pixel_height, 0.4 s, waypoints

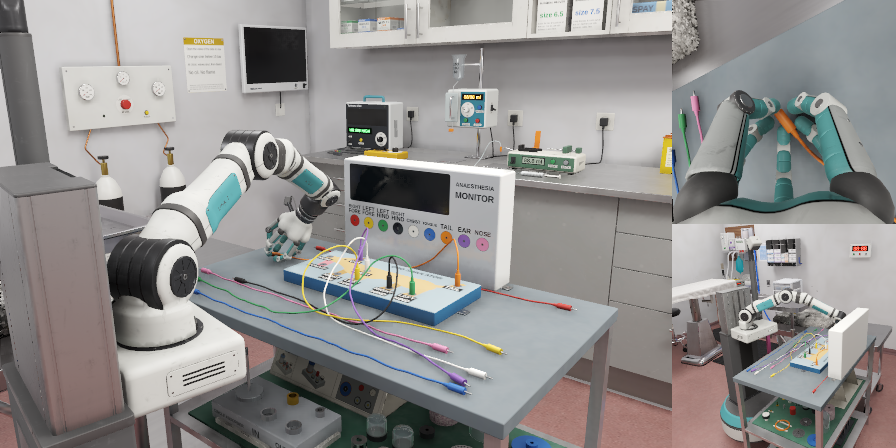R -186 510 1630, -59 76 27, 69 65 -31, 27, tips 0 -21 146, 19 -6 146, 13 18 146, -12 17 146, -19 -7 146. Base. Camera 537, -1 26 97, 100 2 0

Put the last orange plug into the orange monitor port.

R272252023490484473473t500516492i478507487m486481487r514481486l521507487 B499500500
